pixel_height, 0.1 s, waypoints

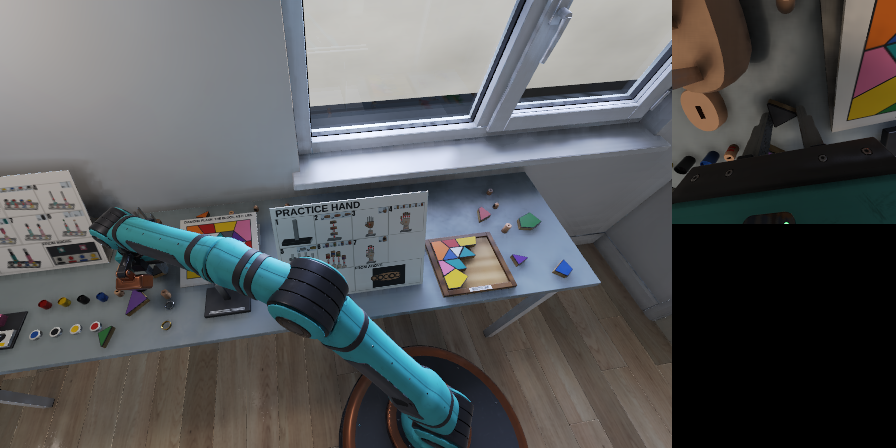R -536 868 437, 0 100 0, 99 0 12, 34. Camera 898, 1 82 58, 100 -1 0

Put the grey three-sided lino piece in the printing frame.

R152265058500500500498
